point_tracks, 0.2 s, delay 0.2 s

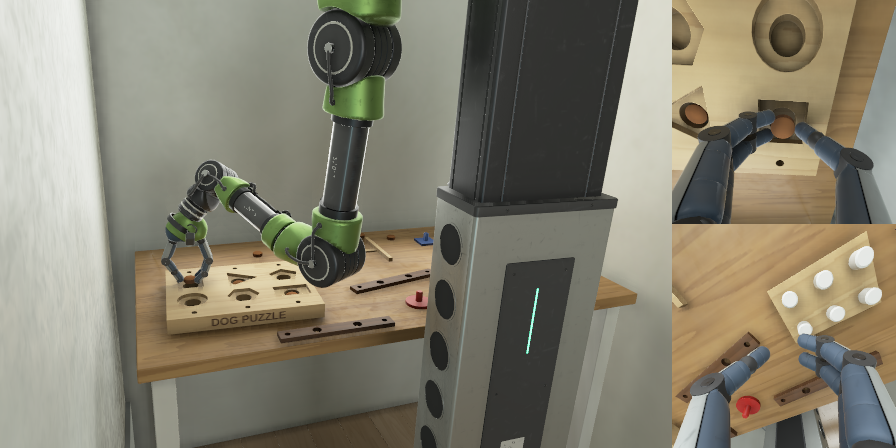R 322 34 1425, -4 95 30, 100 5 -5, 30, tips 0 -24 145, 12 23 147, -12 23 147. L -339 118 1243, -3 95 30, -96 5 -26, 22, tips 0 21 145, 12 -18 147, -12 -19 147. Base. Camera 563, 4 -95 -31
0: (461.4, 191.8, 1.389)
1: (446.9, 235.3, 1.426)
2: (466.1, 236.3, 1.424)
3: (0.000, -0.024, 0.145)
4: (0.012, 0.023, 0.147)
5: (-0.012, 0.023, 0.147)
10: (185.5, 224.8, 1.206)
11: (178.6, 275.0, 1.237)
12: (197.7, 273.6, 1.248)
13: (0.000, 0.021, 0.145)
14: (0.012, -0.018, 0.147)
15: (-0.012, -0.019, 0.147)
base: (0.000, 0.000, 0.000)

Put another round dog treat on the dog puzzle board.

0: (461.4, 191.8, 1.389)
1: (446.9, 235.3, 1.426)
2: (466.2, 236.3, 1.424)
4: (0.012, 0.024, 0.146)
5: (-0.012, 0.023, 0.146)
10: (196.6, 213.0, 1.238)
11: (186.8, 262.4, 1.267)
12: (210.8, 260.8, 1.282)
13: (0.000, 0.026, 0.145)
14: (0.012, -0.026, 0.147)
15: (-0.012, -0.025, 0.147)
